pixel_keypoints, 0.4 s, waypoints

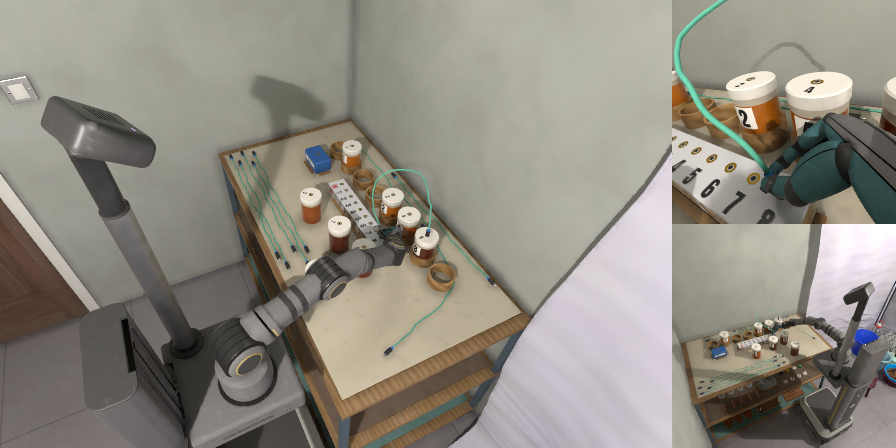R 164 29 1490, -50 -5 86, 81 -38 45, 0, tips 14 28 105, 15 43 105, 5 38 53. Base. Camera 1187, 0 -68 -73

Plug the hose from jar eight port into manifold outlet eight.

R567515502543514501547511502t502526489i504478488m500500500 B500500500
